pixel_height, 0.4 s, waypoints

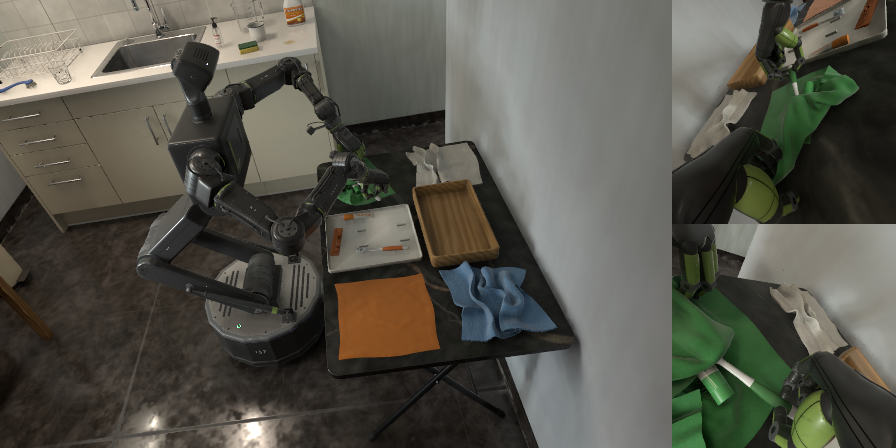R -10 1008 1248, 0 100 -1, 83 0 55, 3, tips 19 31 108, 20 54 109, 6 45 62, -10 43 56, -22 42 51. L -94 1013 1459, 0 100 0, -74 0 67, 26, tips 15 -27 124, 21 -68 126, 4 -67 125, -12 -67 121, -28 -69 109. Base. Camera 1029, -10 66 74, 99 15 0

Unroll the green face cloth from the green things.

R396192027501450501497t499505496i501490495m500500500r500500500l500500500 L350164014500500500501t500500500i500502500m500500500r500501500l500500500 B500500500
